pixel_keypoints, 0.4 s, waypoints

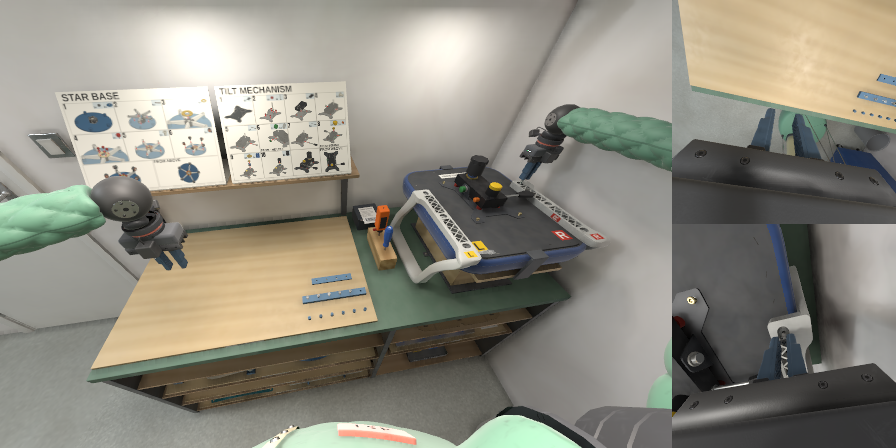R 731 -185 864, 0 73 69, 99 -11 12, 10. L -416 103 580, 0 73 69, 99 -11 12, 26. Base. Head -6 43. Camera 1533, 0 -73 -69

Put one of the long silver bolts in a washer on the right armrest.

R705386508684431508687430506 L314509500349556500330559500 B500500500
